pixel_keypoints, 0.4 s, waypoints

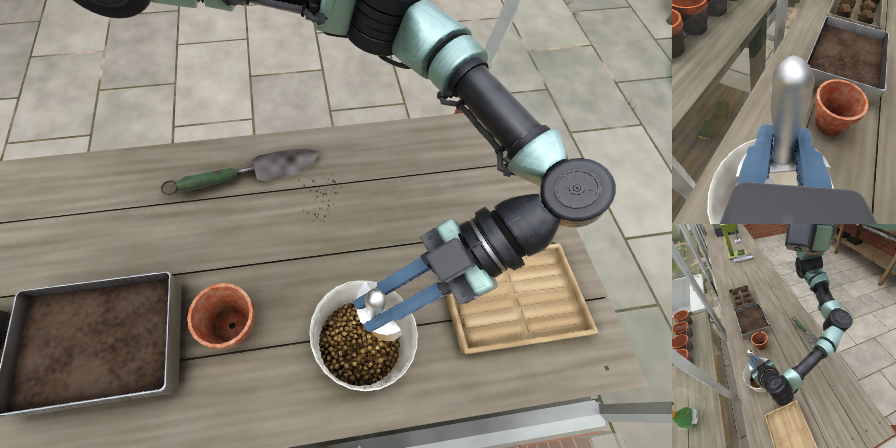R 41 103 454, -76 54 36, -41 -83 37, 17. Camera 693, 2 -44 -90

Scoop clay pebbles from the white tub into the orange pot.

R595580442517656512512632497
